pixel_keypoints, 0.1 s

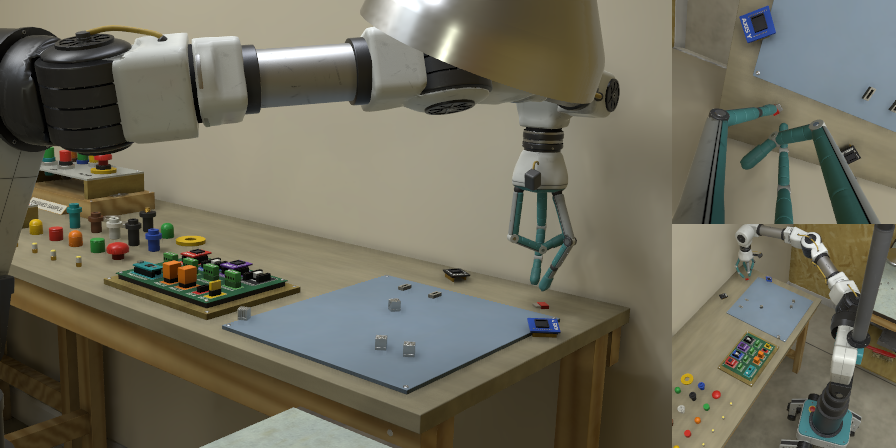R 304 87 1377, -2 98 22, -64 -18 75, 43, tips 0 -20 200, -39 -22 127, -18 10 200. Base. Camera 418, 2 -98 -22

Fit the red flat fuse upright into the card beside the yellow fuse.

R706471500716590501685577500t500499501i501500497m500500500 B500500500
